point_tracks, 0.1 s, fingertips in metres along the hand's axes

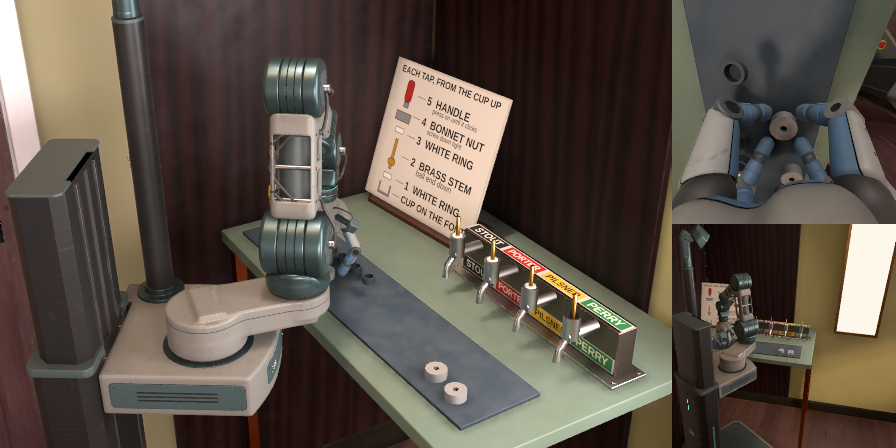R -23 88 1944, 2 88 47, -99 -4 13, 50, tips 0 -34 158, 34 0 158, 0 35 158, -34 0 158. Base. Camera 1011, -2 -89 -46
0: (322.3, 213.8, 1.888)
1: (340.8, 267.0, 1.939)
2: (307.0, 265.2, 1.948)
3 thumb: (0.000, -0.034, 0.158)
4 index: (0.034, 0.000, 0.158)
5 middle: (0.000, 0.035, 0.158)
6 ring: (-0.034, 0.000, 0.158)
base: (0.000, 0.000, 0.000)

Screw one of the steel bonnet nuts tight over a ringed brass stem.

0: (322.7, 215.9, 1.889)
1: (341.3, 268.9, 1.941)
2: (307.4, 267.1, 1.950)
3 thumb: (0.000, -0.034, 0.157)
4 index: (0.035, 0.000, 0.158)
5 middle: (0.000, 0.034, 0.158)
